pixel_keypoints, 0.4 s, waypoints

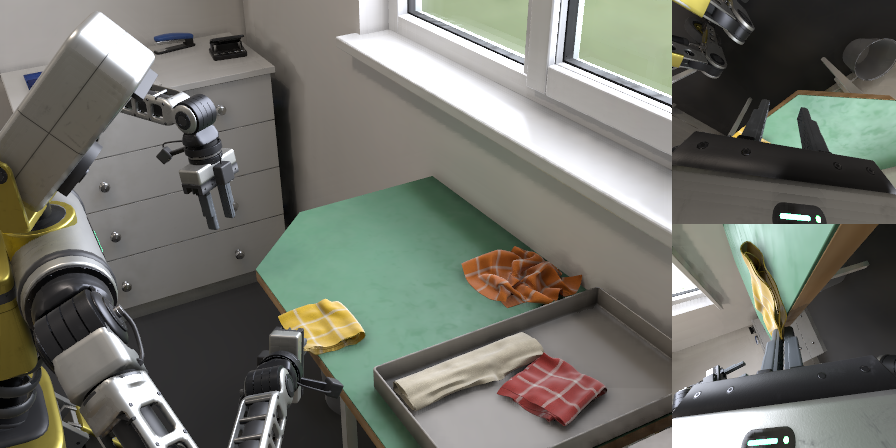R -62 211 1362, 17 -15 97, -2 99 15, 4. L -220 -13 1519, 17 89 43, 50 -45 74, 41. Base. Camera 875, -5 -86 -50

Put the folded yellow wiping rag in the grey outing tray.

R463561478472580481470596474 L370402500 B500500500
